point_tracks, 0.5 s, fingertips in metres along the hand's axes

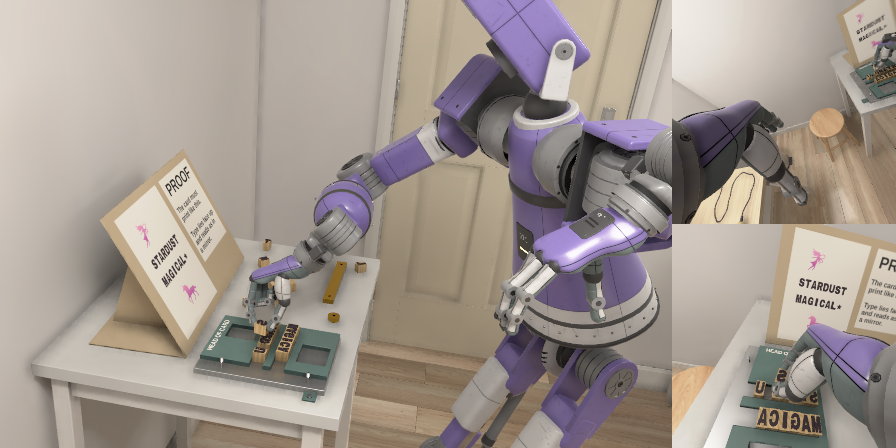R -138 182 1228, -20 98 6, -93 -21 30, 10, tips 15 28 124, 16 62 125, 7 45 63, -10 43 55. L 251 104 765, -8 91 40, 99 1 17, 96, tips 15 12 123, 21 -106 124, 4 -106 125, -13 -107 122. Base. Camera 747, 8 -91 -40
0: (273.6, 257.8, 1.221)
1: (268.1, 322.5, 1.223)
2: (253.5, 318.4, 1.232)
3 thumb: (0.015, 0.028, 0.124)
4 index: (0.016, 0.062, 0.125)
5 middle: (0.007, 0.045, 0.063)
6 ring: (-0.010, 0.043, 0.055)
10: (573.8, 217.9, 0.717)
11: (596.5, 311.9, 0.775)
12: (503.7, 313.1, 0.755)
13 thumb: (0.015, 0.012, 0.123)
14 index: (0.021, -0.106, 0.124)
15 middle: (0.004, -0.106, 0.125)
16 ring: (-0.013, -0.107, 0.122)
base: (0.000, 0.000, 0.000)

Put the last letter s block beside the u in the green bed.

0: (265.2, 274.5, 1.181)
1: (261.8, 341.2, 1.184)
2: (251.0, 339.4, 1.186)
3 thumb: (0.016, 0.040, 0.121)
4 index: (0.017, 0.052, 0.122)
10: (573.8, 217.9, 0.717)
11: (596.5, 311.9, 0.775)
12: (503.7, 313.0, 0.756)
